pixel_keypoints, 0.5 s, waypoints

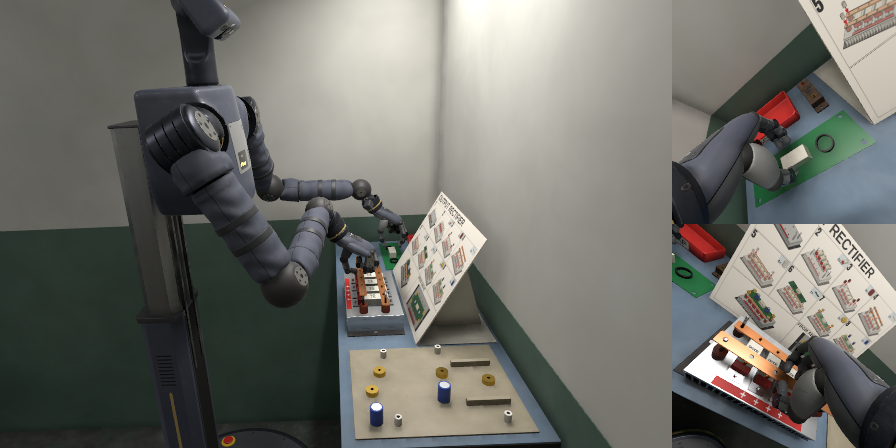R 68 142 1228, 4 95 32, 100 -4 1, 6, tips 18 32 107, 18 60 108, 6 45 64, -10 42 58, -22 41 52. L 197 68 1574, 4 95 32, -100 4 1, 36, tips 15 -21 125, 24 -73 125, 6 -73 125, -10 -40 66, -22 -39 60. Base. Camera 1475, -4 -95 -32

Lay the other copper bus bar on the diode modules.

R523527507521588506527588506t500503498i501496498m500500500r500500500l501499501 L555479500548528500561527500t500500500i500500500m500500499r500500499l500500500 B500500500
